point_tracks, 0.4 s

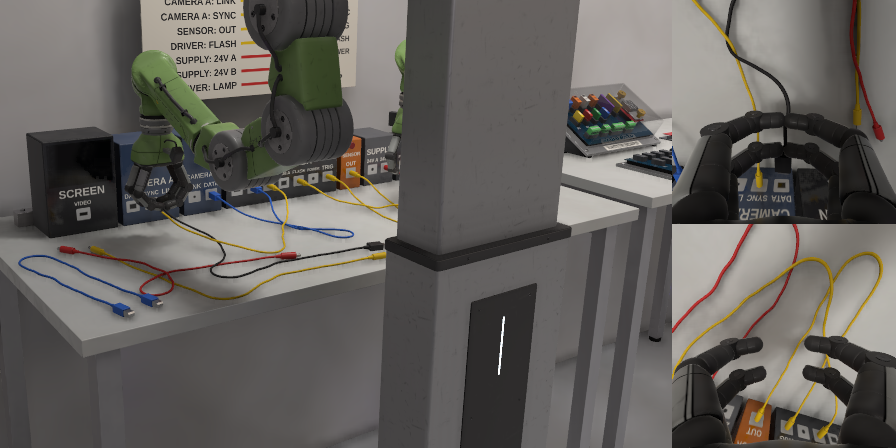R 161 -110 1931, -3 95 30, -48 25 -84, 40, tips 18 -28 131, 18 28 130, -18 28 131, -18 -28 131. L -333 -28 1651, -2 95 31, -82 16 -55, 0, tips 18 7 130, 18 -7 130, -18 -8 130, -18 8 130. Base. Camera 551, 2 -95 -30
0: (410.8, 119.6, 1.894)
1: (413.2, 170.4, 1.956)
2: (402.0, 176.0, 1.905)
3: (0.018, -0.028, 0.131)
4: (0.018, 0.028, 0.130)
5: (-0.018, 0.028, 0.131)
6: (-0.018, -0.028, 0.131)
10: (156.4, 146.4, 1.614)
11: (154.3, 209.3, 1.645)
12: (164.1, 207.7, 1.656)
13: (0.018, 0.007, 0.130)
14: (0.018, -0.007, 0.130)
15: (-0.018, -0.008, 0.130)
16: (-0.018, 0.008, 0.130)
base: (0.000, 0.000, 0.000)

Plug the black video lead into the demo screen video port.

0: (410.7, 119.6, 1.894)
1: (413.2, 170.4, 1.956)
2: (401.9, 176.0, 1.905)
10: (106.9, 157.0, 1.601)
11: (104.9, 220.2, 1.631)
12: (115.2, 218.6, 1.642)
13: (0.018, -0.003, 0.124)
14: (0.018, 0.008, 0.121)
15: (-0.018, 0.007, 0.121)
16: (-0.018, -0.007, 0.121)
